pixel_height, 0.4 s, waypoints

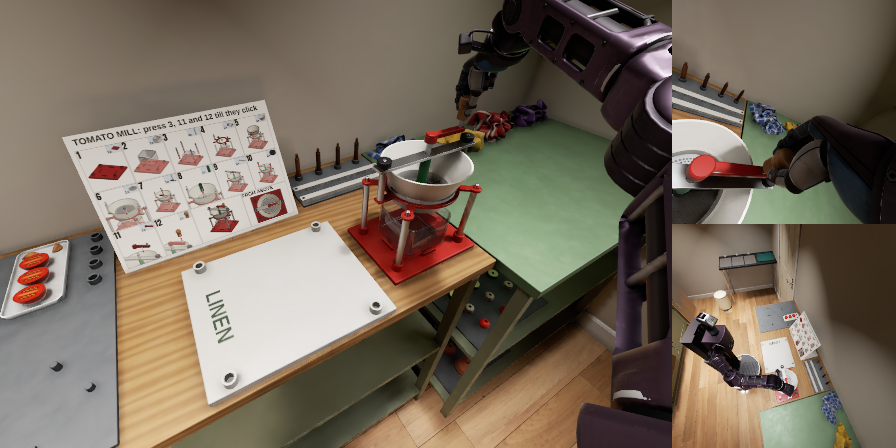R 249 215 588, 2 100 5, 1 -5 100, 12, tips 13 25 104, 21 51 105, 5 49 106, -8 36 47, -18 35 43. Base. Head -14 41. Camera 531, 0 66 75, 100 0 0

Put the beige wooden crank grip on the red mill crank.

R463115298500500500488t501518494i498490496m500492497r500500500l500500500 B500500500
